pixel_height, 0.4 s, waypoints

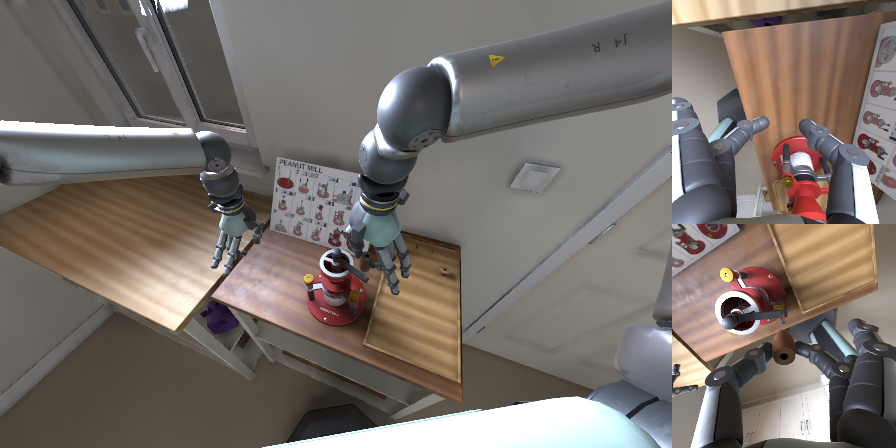R 65 383 279, -2 100 0, 75 2 -66, 20, tips 0 -20 144, 23 78 145, 0 18 146, -23 82 144. L -253 514 417, 0 100 0, 51 0 86, 34, tips 0 27 145, 23 -101 131, 0 -25 147, -23 -101 130. Base. Camera 698, 0 71 70, 100 0 0

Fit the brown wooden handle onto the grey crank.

R366258311500500500485t500511496i500501500m500483493r500500500 L249245185t500500500i500498498m500500500r500499499 B500500500
